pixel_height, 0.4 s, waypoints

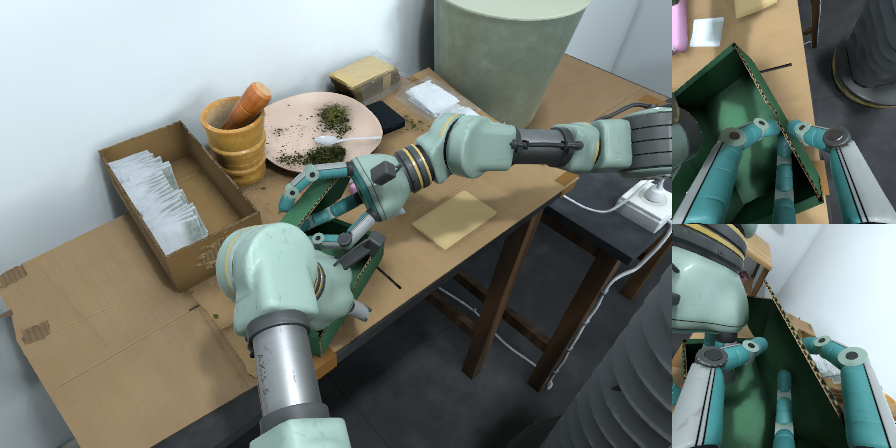R -56 479 459, -90 27 -33, -37 -10 92, 44, tips 0 -30 147, 26 15 147, -26 15 146. L -3 578 404, 30 86 43, 84 -2 -54, 10, tips 0 13 147, 11 -6 146, -12 -6 146. Base. Camera 619, -1 72 69, 100 2 0

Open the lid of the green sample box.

R299223140500500500499i499499500m500500500 L341300041t500500500i500501500m500500500 B500500500
